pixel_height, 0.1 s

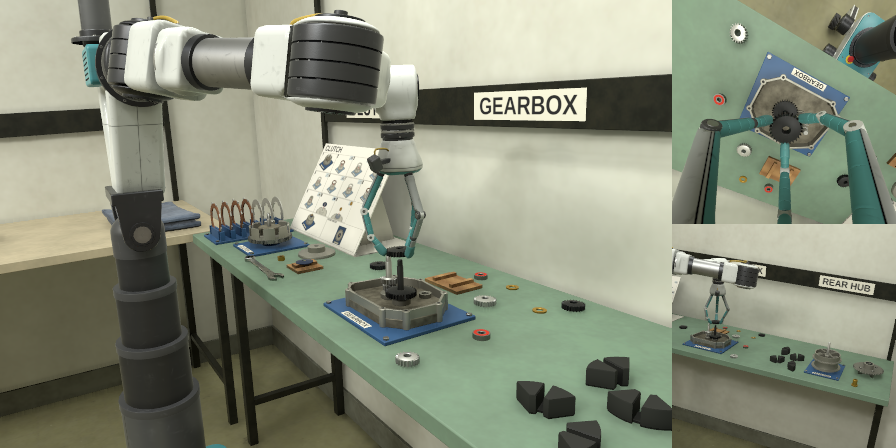R 105 284 1004, 0 100 0, -42 0 91, 45, tips 0 -25 198, 26 16 200, -26 16 199. Base. Camera 416, -1 22 97, 100 6 0

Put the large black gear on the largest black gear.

R400252125500500500485t500513497i471489491m527489491 B500500500
